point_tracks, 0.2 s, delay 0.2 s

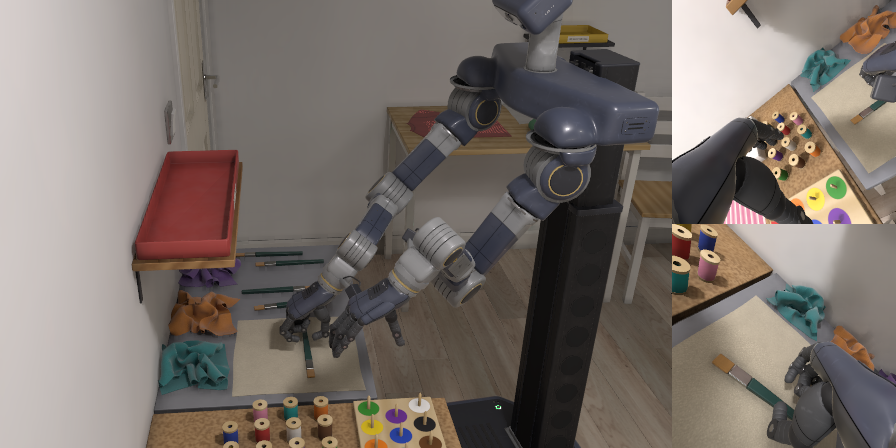R -66 257 1539, -1 90 44, -98 8 -18, 14, tips 17 26 107, 17 68 108, 6 43 74, -10 40 66, -22 39 59. L 58 215 1279, 0 89 45, 100 -4 8, 96, tips 15 12 123, 21 -106 124, 4 -106 125, -13 -107 122, -28 -104 102. Base. Camera 942, 0 -90 -44
0: (304.2, 293.6, 1.485)
1: (312.5, 339.4, 1.542)
2: (297.0, 341.2, 1.536)
3: (0.017, 0.026, 0.107)
4: (0.017, 0.068, 0.108)
5: (0.006, 0.043, 0.074)
6: (-0.010, 0.040, 0.066)
7: (-0.022, 0.039, 0.059)
10: (368.6, 284.6, 1.226)
11: (398.5, 339.3, 1.284)
12: (335.3, 342.6, 1.275)
13: (0.015, 0.012, 0.123)
14: (0.021, -0.106, 0.124)
15: (0.004, -0.106, 0.125)
16: (-0.013, -0.107, 0.122)
17: (-0.028, -0.104, 0.102)
base: (0.000, 0.000, 0.000)

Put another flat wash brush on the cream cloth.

0: (300.6, 284.6, 1.512)
1: (308.3, 328.8, 1.573)
2: (294.2, 332.8, 1.559)
3: (0.017, 0.027, 0.107)
4: (0.017, 0.067, 0.108)
7: (-0.021, 0.039, 0.059)
10: (368.5, 284.5, 1.226)
11: (398.4, 339.2, 1.284)
12: (335.2, 342.5, 1.275)
